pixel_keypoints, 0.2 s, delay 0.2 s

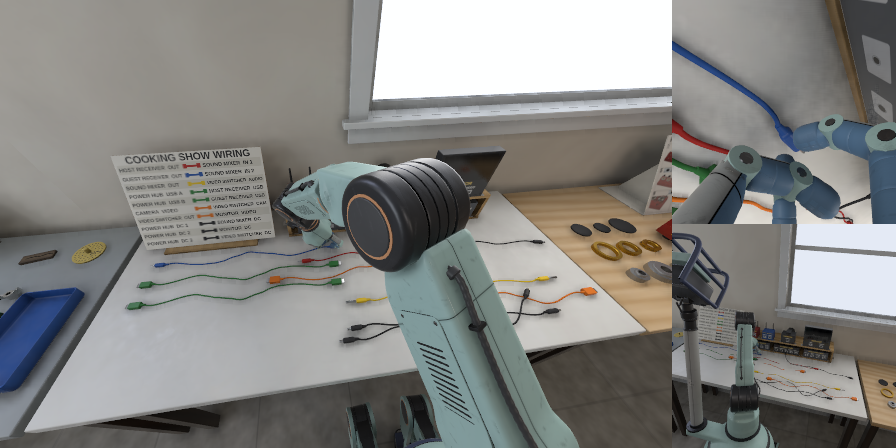R -24 70 746, 32 48 82, 75 -66 10, 25, tips 0 28 101, 14 8 133, -15 9 133. Base. Head -8 45. Camera 596, 0 -71 -71

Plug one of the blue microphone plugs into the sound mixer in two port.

R477508508487537508495527507t500500498i500500500m500501500 E500500
